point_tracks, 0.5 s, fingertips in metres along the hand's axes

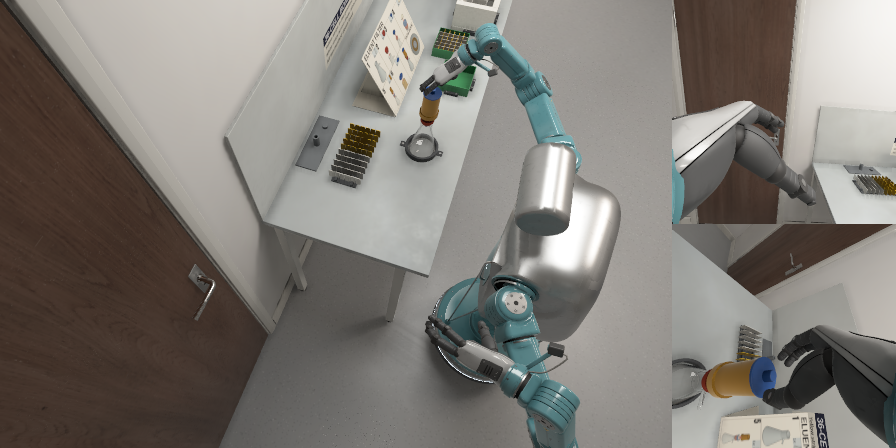R 320 -448 1465, -20 14 97, -86 45 -24, 50, tips 15 15 124, 24 79 125, 7 79 125. L 252 207 929, -19 -46 87, 95 12 27, 96, tips 15 12 123, 21 -106 124, 4 -106 125. Base. Camera 2262, -5 -45 -89
0: (449.5, 68.4, 1.349)
1: (441.6, 81.9, 1.474)
2: (424.4, 89.8, 1.457)
3 thumb: (0.015, 0.015, 0.124)
4 index: (0.024, 0.079, 0.125)
5 middle: (0.007, 0.079, 0.125)
10: (484.2, 365.4, 0.824)
11: (480.8, 324.7, 0.944)
12: (431.4, 321.2, 0.913)
13 thumb: (0.015, 0.012, 0.123)
14 index: (0.021, -0.106, 0.124)
15 middle: (0.004, -0.106, 0.125)
base: (0.000, 0.000, 0.000)

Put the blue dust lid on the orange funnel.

0: (481.4, 69.1, 1.294)
1: (472.1, 79.0, 1.423)
2: (445.4, 85.8, 1.396)
3 thumb: (0.015, 0.000, 0.124)
4 index: (0.024, 0.094, 0.125)
5 middle: (0.007, 0.094, 0.125)
10: (484.2, 365.5, 0.824)
11: (480.8, 324.8, 0.944)
12: (431.4, 321.3, 0.913)
